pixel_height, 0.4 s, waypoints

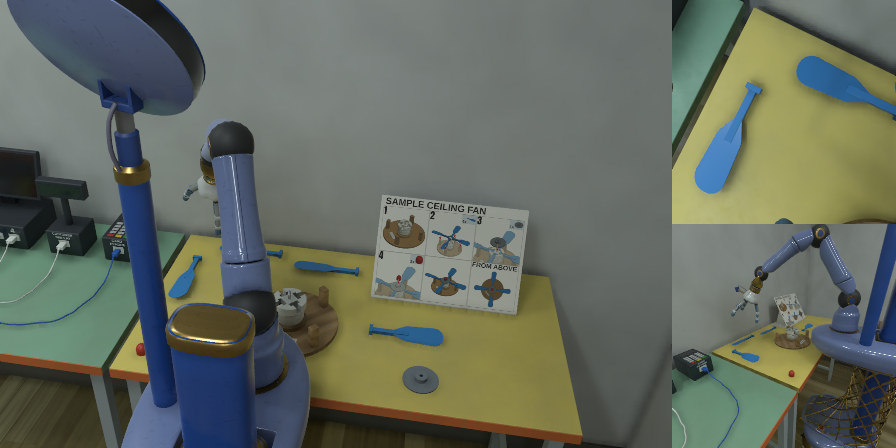R -312 976 1586, -14 89 44, 96 23 -16, 142, tips 0 -82 147, 71 41 147, -71 41 147. Base. Camera 1210, 2 54 84, 100 -4 0

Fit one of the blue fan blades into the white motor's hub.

R191213207499492500500t500500500i500500500m500500500 B500500500
